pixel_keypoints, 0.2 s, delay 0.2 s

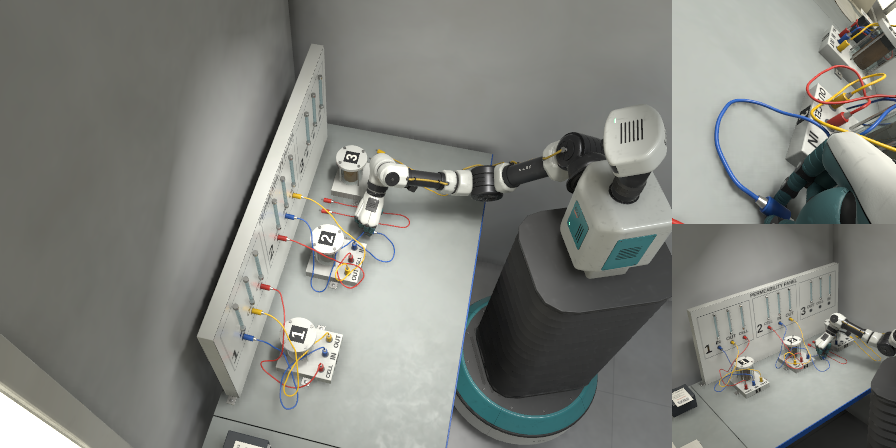R 109 18 2050, -8 51 86, -30 81 -51, 1, tips 16 36 124, 16 59 126, 7 45 63, -10 43 56, -22 42 51. Base. Camera 1762, -1 -53 -85

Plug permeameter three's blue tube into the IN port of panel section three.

R538477501533505499532509502t502521492i504478491m500500500r500500499l501499500 B500500500
